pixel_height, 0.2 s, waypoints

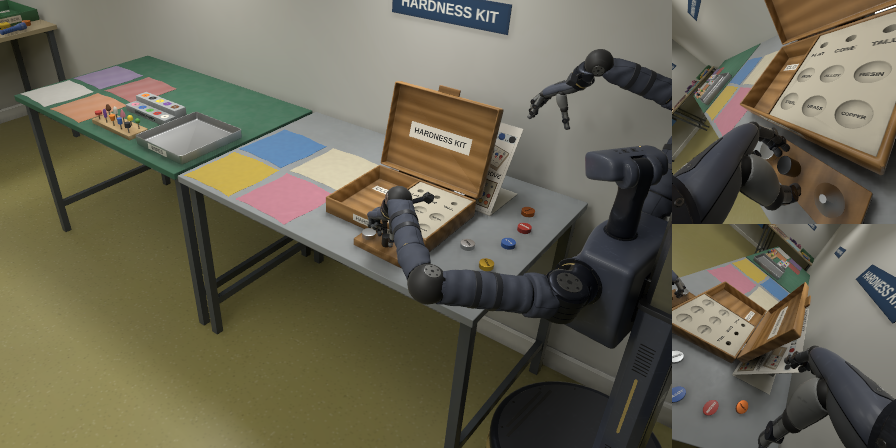R 625 763 1721, 0 100 0, -69 0 72, 96, tips 15 -12 123, 21 106 124, 4 106 125, -13 107 122, -28 104 102. L 141 1065 1556, 0 100 0, 32 0 -95, 48, tips 15 -15 124, 24 -78 126, 6 -79 125, -10 -41 66, -21 -39 59. Base. Camera 1123, -1 55 84, 100 1 0

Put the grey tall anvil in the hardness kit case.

R548119360 L385237056500500500501t500500500i500500500m501500500r500500500l500500501 B500500500
